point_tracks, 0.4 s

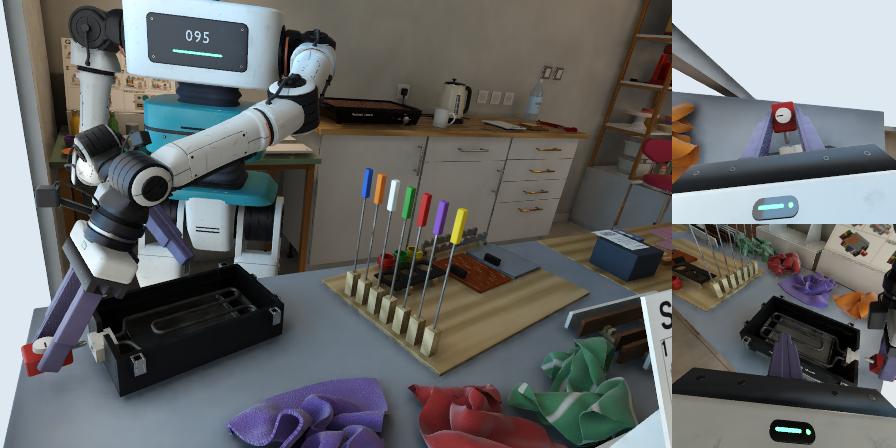R -261 55 757, 64 76 -12, -49 28 -82, 0. L -379 167 579, -48 88 2, -64 -37 68, 39. Base. Camera 1241, 11 -92 -38
0: (142.5, 202.3, 0.772)
1: (187.8, 252.8, 0.765)
2: (178.8, 256.8, 0.748)
10: (90.4, 270.3, 0.577)
11: (43.2, 337.8, 0.599)
12: (51.9, 362.9, 0.559)
base: (0.000, 0.000, 0.000)

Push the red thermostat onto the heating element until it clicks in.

0: (142.6, 202.2, 0.771)
1: (187.9, 252.7, 0.765)
2: (178.8, 256.7, 0.748)
10: (88.4, 279.8, 0.588)
11: (44.9, 354.2, 0.596)
12: (47.9, 362.8, 0.582)
